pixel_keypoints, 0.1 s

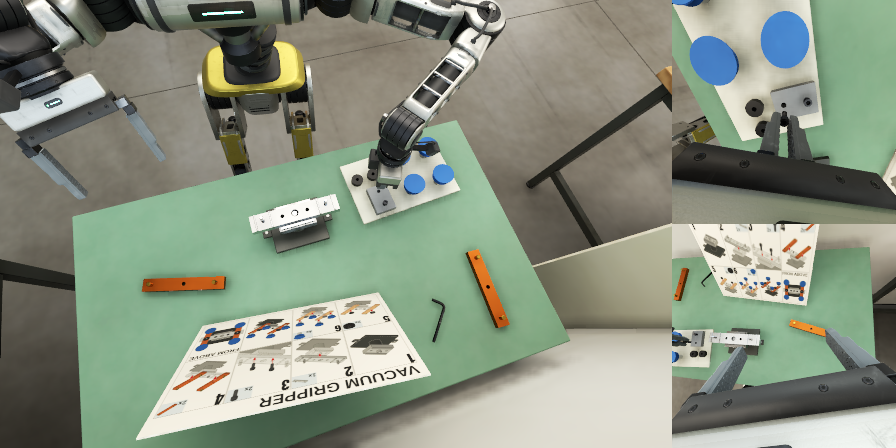R -321 -79 453, 28 73 63, -84 50 -20, 110. L 114 -107 758, -4 33 94, -11 94 -33, 12. Base. Camera 762, 4 -33 -94

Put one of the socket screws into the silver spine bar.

R214298500 L553382430542430443543419438 B500500500
